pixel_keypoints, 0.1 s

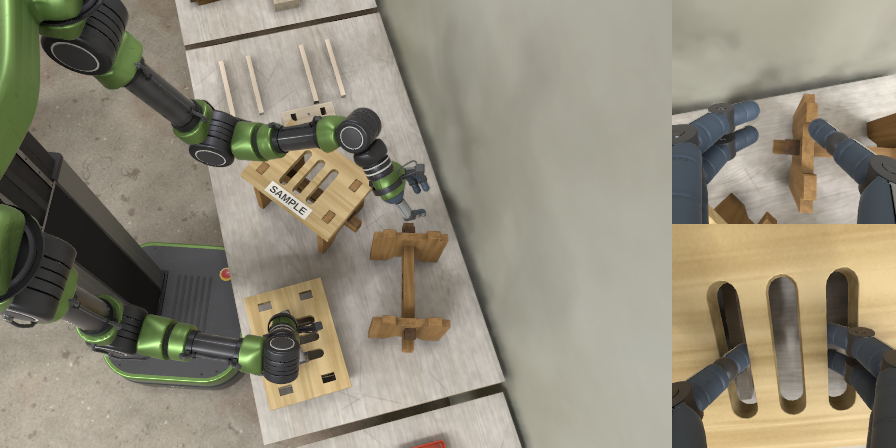R -97 277 1471, 14 31 94, 27 90 -34, 54, tips 0 -33 145, 12 38 146, -12 38 146. L 186 -54 1364, 64 30 71, -4 93 -36, 40, tips 0 29 146, 12 -28 146, -12 -28 146. Base. Camera 1535, 1 -36 -93

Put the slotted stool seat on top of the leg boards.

R449659492457652491463688495t500529490i500473494m500474494 L551434500583483499582442501t500500500i500500500m500499501 B500500500
